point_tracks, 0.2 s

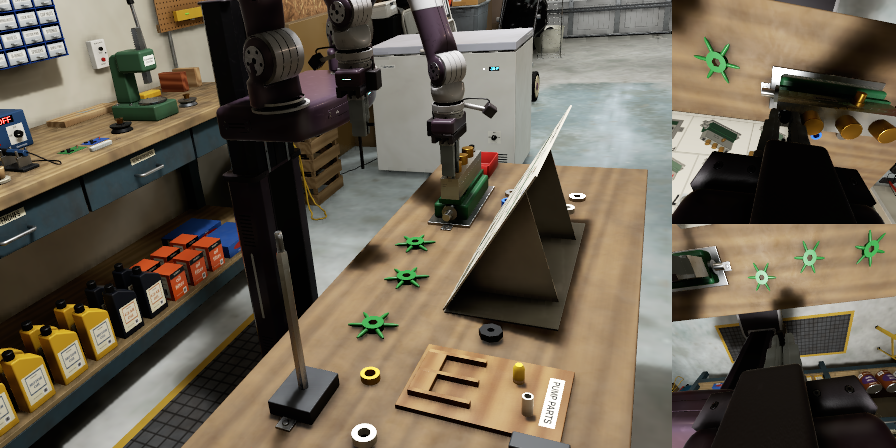R 49 -187 1165, 11 91 41, -38 42 -83, 5. L 258 -125 1332, 11 91 41, 48 -41 78, 17. Base. Camera 1385, -11 -91 -40
0: (354.2, 66.3, 1.116)
1: (362.1, 126.2, 1.175)
2: (357.7, 129.8, 1.155)
10: (447.7, 115.5, 1.283)
11: (452.2, 165.0, 1.346)
12: (446.9, 170.5, 1.317)
base: (0.000, 0.000, 0.000)

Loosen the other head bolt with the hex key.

0: (354.1, 66.2, 1.116)
1: (361.5, 126.5, 1.173)
2: (358.1, 129.4, 1.157)
10: (447.7, 115.5, 1.283)
11: (452.2, 165.0, 1.346)
12: (446.9, 170.4, 1.317)
